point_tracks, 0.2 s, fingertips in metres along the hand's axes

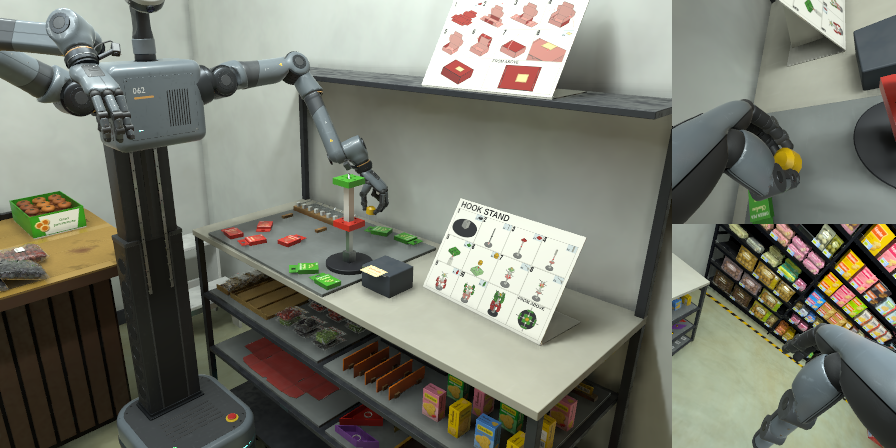R -461 -194 1151, 1 94 35, 67 25 -69, 96, tips 17 -13 122, 29 106 123, 6 107 125, -18 107 121. L 124 -55 1965, -18 90 40, -94 -27 18, 24, tips 16 -26 123, 25 -66 125, 6 -67 124, -13 -41 58. Base. Camera 806, -1 -94 -35
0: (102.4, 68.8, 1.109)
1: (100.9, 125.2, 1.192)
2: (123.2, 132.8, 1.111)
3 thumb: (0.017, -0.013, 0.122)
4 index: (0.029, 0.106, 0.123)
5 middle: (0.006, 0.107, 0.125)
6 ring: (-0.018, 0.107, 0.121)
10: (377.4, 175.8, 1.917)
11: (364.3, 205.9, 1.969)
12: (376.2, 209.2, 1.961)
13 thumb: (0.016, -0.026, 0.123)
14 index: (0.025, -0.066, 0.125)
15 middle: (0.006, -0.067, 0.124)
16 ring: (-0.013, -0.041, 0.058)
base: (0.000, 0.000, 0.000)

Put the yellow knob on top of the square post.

0: (102.1, 68.5, 1.110)
1: (100.6, 124.9, 1.193)
2: (122.8, 132.4, 1.112)
10: (387.6, 164.5, 1.902)
11: (376.2, 196.5, 1.945)
12: (384.4, 198.0, 1.946)
13 thumb: (0.021, -0.057, 0.112)
14 index: (0.024, -0.048, 0.119)
15 middle: (0.006, -0.050, 0.117)
